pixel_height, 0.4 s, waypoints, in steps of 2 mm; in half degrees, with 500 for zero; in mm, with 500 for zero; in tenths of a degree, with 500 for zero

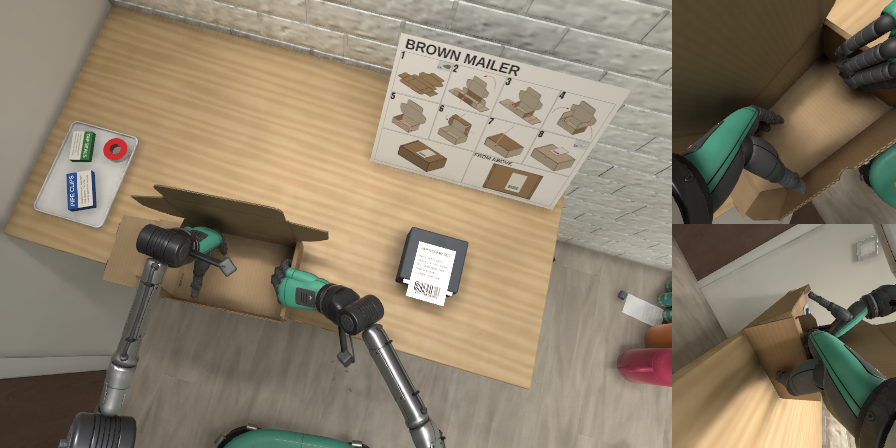R -85 990 141, -13 85 51, -99 -13 -3, 3, tips 15 41 123, 19 60 123, 4 58 123, -12 57 121, -27 59 109. L -258 961 156, -16 88 -44, -30 -47 -83, 96, tips 15 10 124, 21 -104 125, 3 -115 124, -12 -104 121, -27 -100 105. Base. Camera 1874, 0 97 25, 100 0 0

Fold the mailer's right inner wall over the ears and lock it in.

R294279436499499500497t507539476i501483493m501492497r500497499l501500499 L199283461501500500500t500500500i500499500m501511501r500500500l499497498 B500500500
